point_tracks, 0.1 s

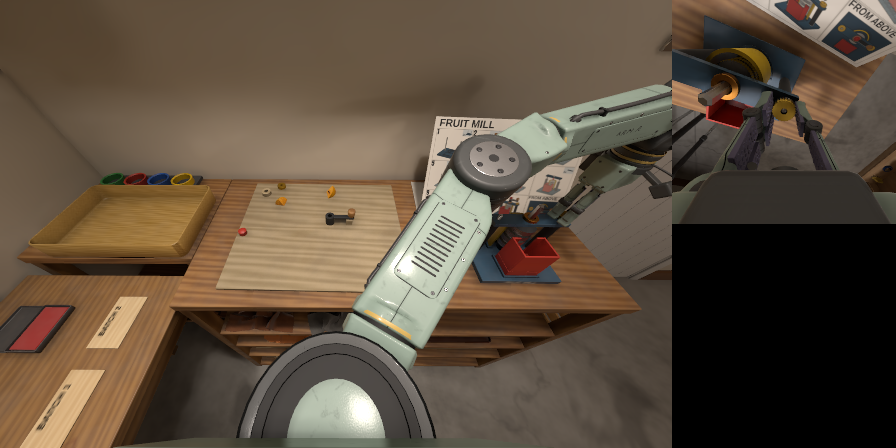R 548 -26 529, 0 66 75, 94 -26 23, 27. Base. Head 0 49. Camera 1337, 0 -66 -75
0: (614.4, 169.3, 0.439)
1: (559.8, 214.6, 0.524)
2: (573.7, 209.7, 0.535)
base: (0.000, 0.000, 0.000)
head: (0.002, 0.848)

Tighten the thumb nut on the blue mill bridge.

0: (614.6, 169.4, 0.439)
1: (558.1, 211.2, 0.531)
2: (575.5, 213.2, 0.527)
